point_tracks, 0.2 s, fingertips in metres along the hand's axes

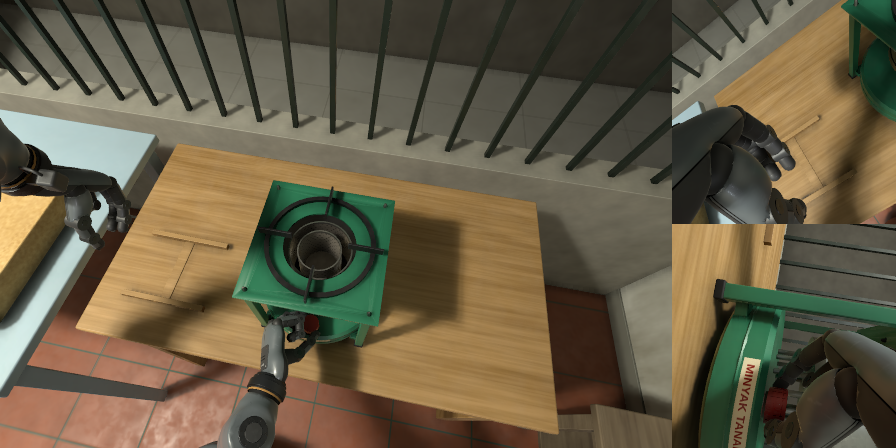R -55 206 701, 72 -19 67, -47 -84 26, 13, tips 16 28 123, 26 71 125, 6 44 64, -13 41 58. L -363 12 553, -3 82 58, -16 57 -81, 29, tips 17 -24 124, 26 -69 125, 6 -69 125, -13 -40 66. Base. Camera 1520, 1 -49 -87
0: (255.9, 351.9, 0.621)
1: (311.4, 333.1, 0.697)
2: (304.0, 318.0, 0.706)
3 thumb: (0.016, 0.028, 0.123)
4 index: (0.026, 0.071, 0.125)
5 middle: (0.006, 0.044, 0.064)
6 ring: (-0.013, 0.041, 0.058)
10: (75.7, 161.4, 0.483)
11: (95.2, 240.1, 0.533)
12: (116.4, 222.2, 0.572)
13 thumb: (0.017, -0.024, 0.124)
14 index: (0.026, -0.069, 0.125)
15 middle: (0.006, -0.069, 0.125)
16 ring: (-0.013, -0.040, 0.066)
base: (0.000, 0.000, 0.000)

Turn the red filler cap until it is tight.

0: (255.5, 348.9, 0.624)
1: (312.0, 332.9, 0.697)
2: (306.0, 318.7, 0.705)
3 thumb: (0.016, 0.027, 0.123)
4 index: (0.026, 0.070, 0.125)
5 middle: (0.006, 0.044, 0.066)
6 ring: (-0.013, 0.040, 0.059)
10: (76.5, 161.6, 0.482)
11: (95.9, 240.4, 0.532)
12: (117.0, 222.4, 0.571)
15 middle: (0.006, -0.070, 0.125)
